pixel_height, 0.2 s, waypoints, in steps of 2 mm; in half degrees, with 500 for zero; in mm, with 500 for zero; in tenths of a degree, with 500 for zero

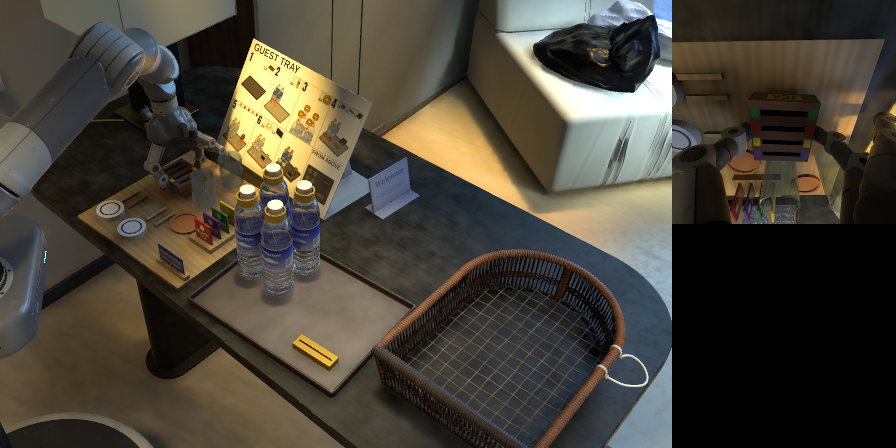R -356 1117 1456, 11 99 -9, 69 -1 72, 75, tips 0 -52 176, 30 117 164, 0 46 178, -30 116 164. Base. Camera 1934, 1 66 75, 100 -2 0

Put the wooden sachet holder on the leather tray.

R173156434499488501485t500510499i500492506m500486498r500492505 B500500500
